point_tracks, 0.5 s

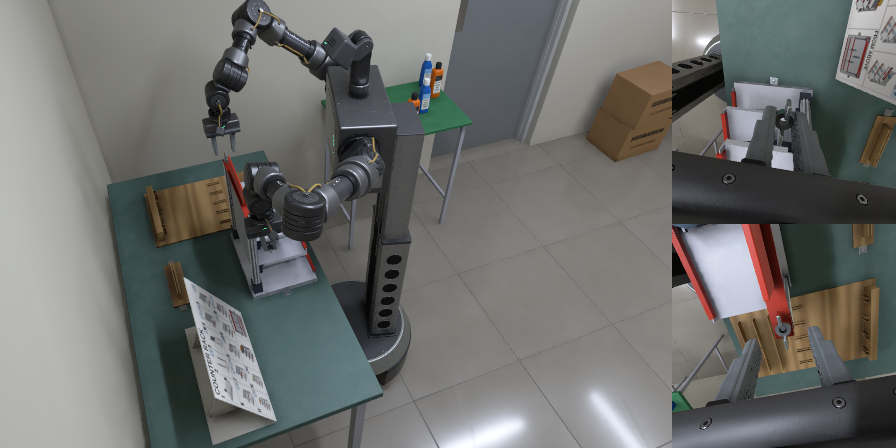R -372 -249 1813, -3 70 71, -93 24 -28, 47. L -200 66 1644, 7 66 75, -97 21 -10, 17. Base. Camera 2428, 3 -70 -72
0: (219.5, 118.2, 1.727)
1: (233.5, 146.3, 1.822)
2: (213.8, 150.4, 1.803)
10: (262.3, 218.4, 1.554)
11: (262.9, 246.1, 1.642)
12: (274.9, 243.5, 1.646)
base: (0.000, 0.000, 0.000)

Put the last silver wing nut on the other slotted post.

0: (219.5, 118.1, 1.727)
1: (233.5, 146.1, 1.822)
2: (213.8, 150.3, 1.803)
10: (246.5, 177.6, 1.535)
11: (247.2, 208.6, 1.619)
12: (253.8, 207.1, 1.624)
